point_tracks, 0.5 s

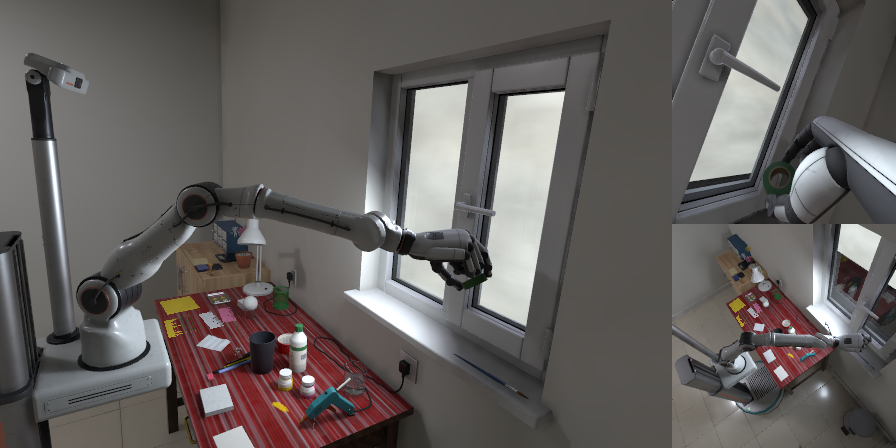R 345 134 955, 59 74 31, 79 -48 -38, 35, tips 21 26 177, 21 102 178, 9 64 89, -14 60 80, -31 60 72. Camera 831, 5 -98 -21
0: (447.8, 241.5, 0.918)
1: (461.6, 280.7, 0.966)
2: (482.1, 271.4, 0.945)
3: (0.021, 0.026, 0.177)
4: (0.021, 0.102, 0.178)
5: (0.009, 0.064, 0.089)
6: (-0.014, 0.060, 0.080)
7: (-0.031, 0.060, 0.072)

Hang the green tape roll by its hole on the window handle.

0: (449.0, 221.4, 0.946)
1: (478.5, 256.8, 0.963)
2: (490.1, 245.4, 0.953)
3: (0.023, 0.041, 0.175)
4: (0.023, 0.088, 0.176)
6: (-0.014, 0.061, 0.079)
